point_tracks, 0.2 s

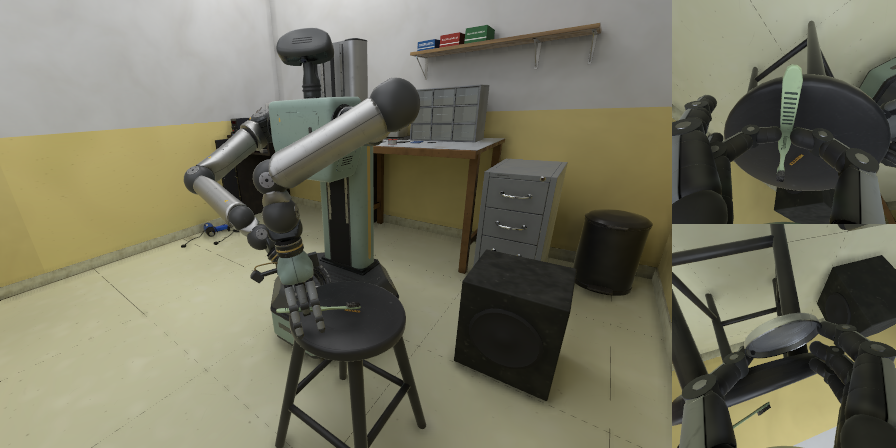R -57 202 931, 71 70 2, 53 -56 64, 60, tips 0 -42 145, 23 44 147, 0 36 147, -23 36 147. L -69 198 728, 20 93 30, -19 -26 95, 8, tips 0 15 129, 23 -78 145, 0 -10 131, -23 -78 145. Camera 933, -5 -94 -35
0: (286.9, 262.9, 0.929)
1: (307.9, 300.8, 0.906)
2: (323.2, 282.0, 0.957)
3: (0.000, -0.042, 0.145)
4: (0.023, 0.044, 0.147)
5: (0.000, 0.036, 0.147)
6: (-0.023, 0.036, 0.147)
10: (293.0, 262.1, 0.692)
11: (304.8, 305.4, 0.741)
12: (306.1, 311.6, 0.714)
13: (0.000, 0.015, 0.129)
14: (0.023, -0.078, 0.145)
15: (0.000, -0.010, 0.131)
16: (-0.023, -0.078, 0.145)

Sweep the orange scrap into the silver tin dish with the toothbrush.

0: (286.9, 262.9, 0.928)
1: (308.2, 300.4, 0.907)
2: (322.9, 282.4, 0.956)
3: (0.000, -0.039, 0.145)
4: (0.023, 0.039, 0.147)
5: (0.000, 0.037, 0.147)
6: (-0.023, 0.037, 0.147)
10: (291.5, 262.3, 0.692)
11: (303.3, 306.9, 0.735)
12: (303.6, 311.4, 0.716)
13: (0.000, 0.009, 0.125)
15: (0.000, -0.001, 0.126)
